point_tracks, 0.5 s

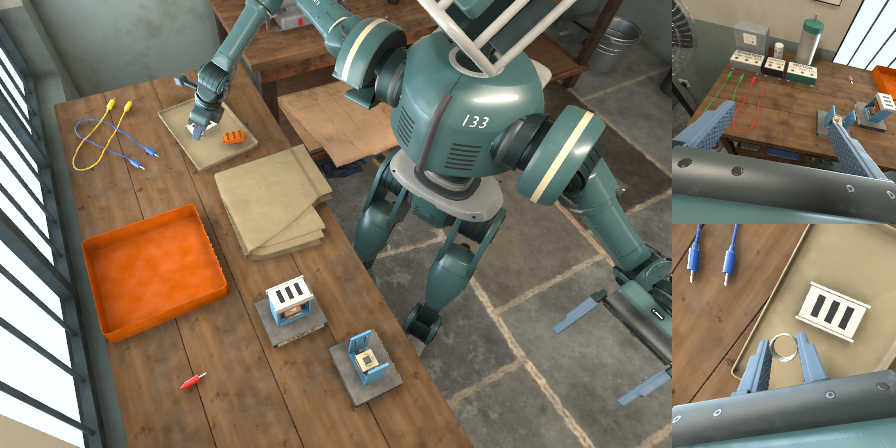R -382 -260 1266, -41 46 79, 22 -79 57, 30. L 373 200 659, -77 62 11, -48 -70 53, 110. Base. Camera 964, 4 -58 -82
0: (206.4, 101.3, 1.172)
1: (194.9, 136.2, 1.252)
2: (201.9, 124.1, 1.281)
10: (661.5, 310.9, 0.646)
11: (557.9, 324.1, 0.694)
12: (628.1, 400.8, 0.625)
base: (0.000, 0.000, 0.000)

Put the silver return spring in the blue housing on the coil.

0: (204.8, 81.6, 1.055)
1: (195.0, 122.6, 1.134)
2: (195.0, 117.2, 1.145)
10: (661.7, 310.9, 0.646)
11: (558.0, 324.1, 0.694)
12: (628.2, 400.8, 0.625)
